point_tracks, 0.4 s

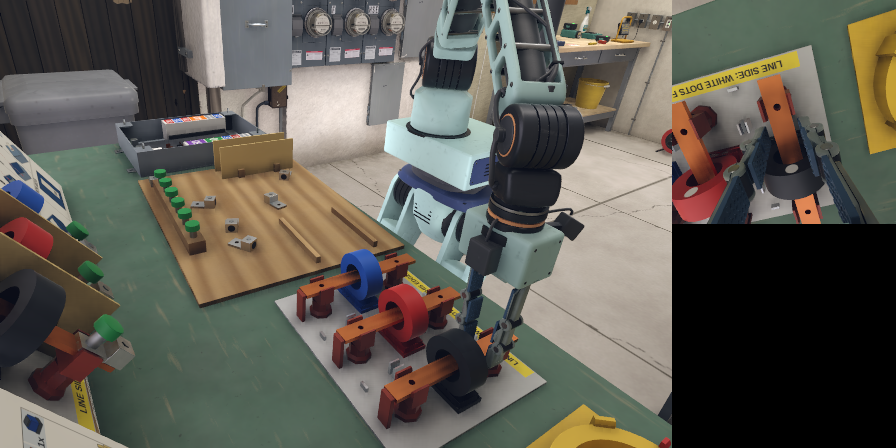R 194 154 608, -5 88 48, 52 44 -73, 37. Base. Camera 491, 5 -87 -48
0: (500.9, 263.9, 0.550)
1: (464.8, 326.0, 0.629)
2: (496.9, 352.4, 0.587)
base: (0.000, 0.000, 0.000)

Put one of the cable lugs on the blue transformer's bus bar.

0: (499.6, 222.0, 0.532)
1: (463.2, 290.7, 0.612)
2: (495.3, 315.9, 0.570)
